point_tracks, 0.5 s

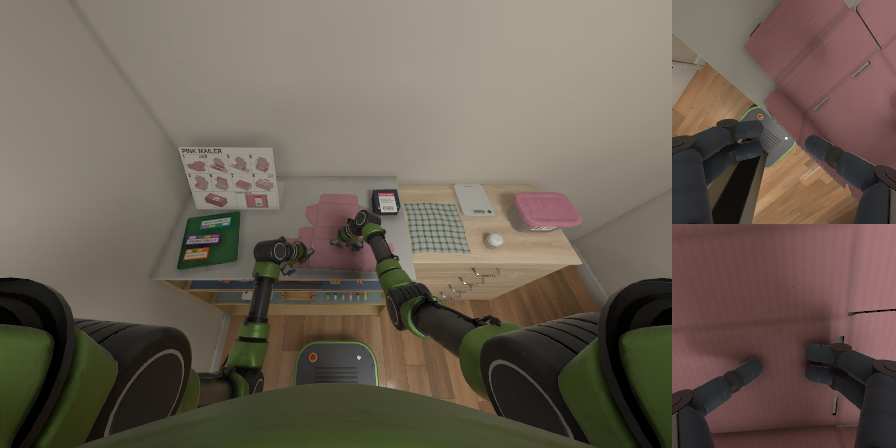R 51 109 1019, 2 53 85, 100 2 -3, 40, tips 0 -29 130, 12 28 131, -12 28 131. L -148 164 885, -4 52 86, 79 -50 34, 40, tips 0 29 130, 12 -28 131, -12 -28 131. Base. Head 0 57. Camera 1781, 0 -54 -84
0: (346.9, 233.9, 0.918)
1: (339.5, 246.7, 1.020)
2: (352.8, 247.0, 1.018)
3: (0.000, -0.029, 0.130)
4: (0.012, 0.028, 0.131)
5: (-0.012, 0.028, 0.131)
10: (294.0, 252.1, 0.783)
11: (303.9, 260.1, 0.896)
12: (290.9, 268.7, 0.875)
13: (0.000, 0.029, 0.130)
14: (0.012, -0.028, 0.131)
15: (-0.012, -0.028, 0.131)
base: (0.000, 0.000, 0.000)
head: (0.001, 1.000)

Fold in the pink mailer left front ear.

0: (346.8, 235.9, 0.925)
1: (339.8, 248.7, 1.028)
2: (353.7, 248.9, 1.024)
3: (0.000, -0.033, 0.133)
4: (0.012, 0.029, 0.131)
5: (-0.012, 0.027, 0.131)
10: (291.3, 253.0, 0.782)
11: (301.9, 259.2, 0.897)
12: (291.1, 270.4, 0.874)
13: (0.000, 0.030, 0.131)
head: (0.003, 1.000)
